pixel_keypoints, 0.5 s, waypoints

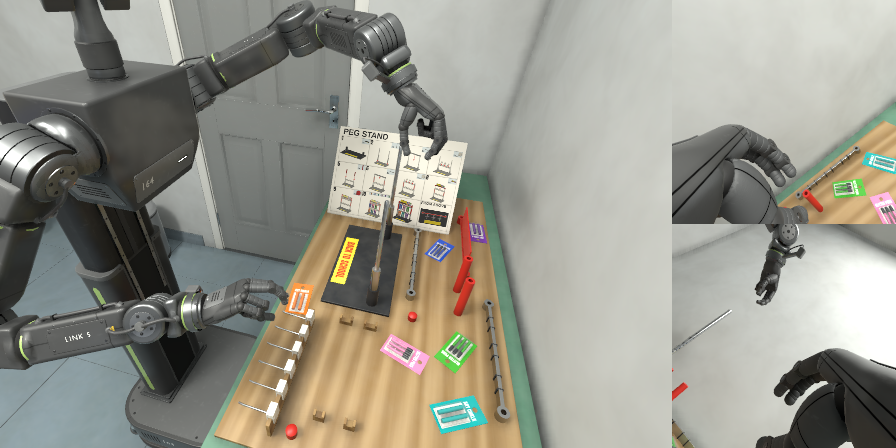R -107 147 598, 85 40 36, 53 -74 -42, 38, tips 13 14 105, 20 64 106, 5 65 105, -8 33 56, -18 32 50. L 152 -133 622, -6 90 43, -94 -19 27, 26, tips 12 -20 104, 20 -58 105, 5 -58 105, -8 -33 56, -18 -33 50. Base. Camera 706, 4 -80 -60

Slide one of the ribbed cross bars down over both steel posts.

R373588501433636499446607502t500500500m500500500r500500500l501500499 L603395729581465727603471733t500500500i500500500m500500500r500500500l500500500
